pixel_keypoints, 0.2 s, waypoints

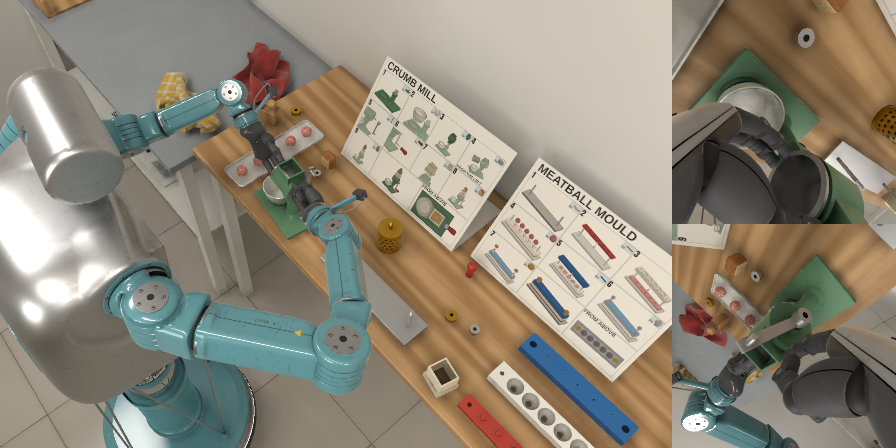R -98 -100 1323, -57 -79 24, -8 34 94, 0, tips 32 78 94, 29 110 121, 5 40 64. L -131 -132 1479, 55 70 -46, -1 -54 -84, 61, tips 15 -9 124, 24 -85 125, 6 -85 125. Base. Camera 2150, 1 -56 -83

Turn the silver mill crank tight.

R494487504463420505463426505t500500500m500500500 L422371500444405504447429496t501483499i499508500m500508499 B500500500
